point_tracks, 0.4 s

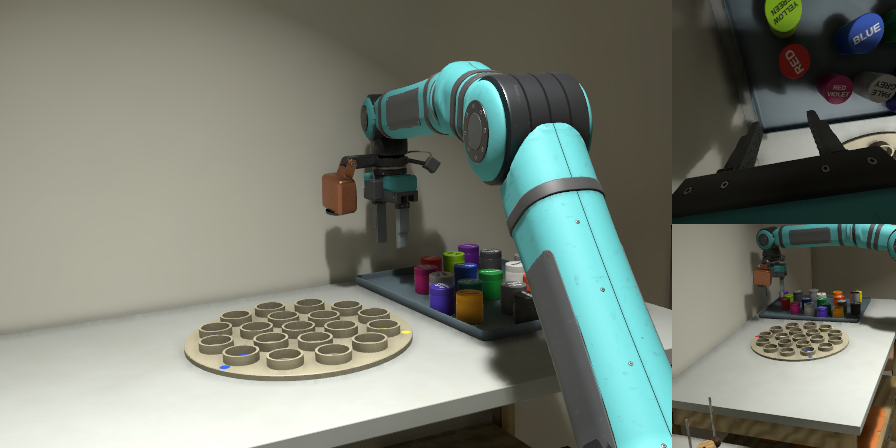R 103 28 1412, 4 99 16, 49 12 -86, 60. Camera 362, -5 -98 -17
0: (388.5, 173.3, 1.392)
1: (378.9, 235.0, 1.446)
2: (402.9, 241.0, 1.377)

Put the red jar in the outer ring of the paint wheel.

0: (411.7, 172.2, 1.396)
1: (401.2, 233.8, 1.450)
2: (426.3, 239.8, 1.381)
